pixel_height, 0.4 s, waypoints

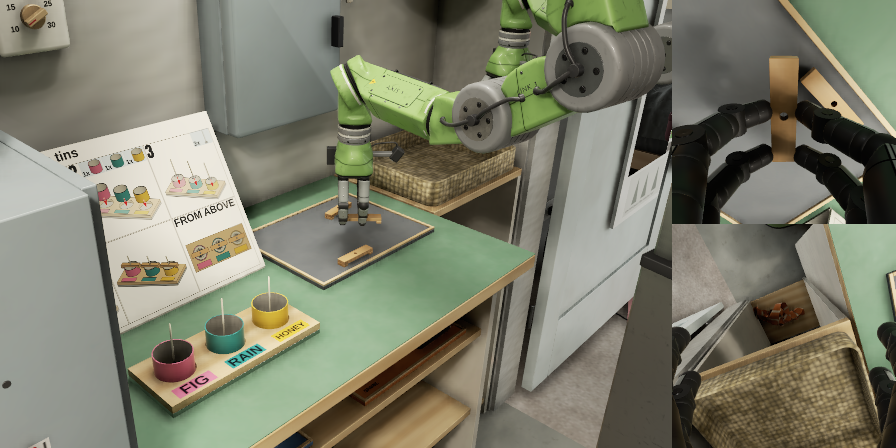R 349 415 1326, 0 100 0, -91 0 -41, 126, tips 18 -74 147, 18 74 147, -18 74 147, -18 -74 147. L 38 547 1140, 0 100 1, 1 1 -100, 14, tips 18 14 147, 18 -16 146, -18 -15 146, -18 15 146. Base. Camera 624, 1 45 90, 100 -1 0

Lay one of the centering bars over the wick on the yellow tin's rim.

R503118209500500500500 L313234099499458500486t500495498i500507497m500506498r500495498
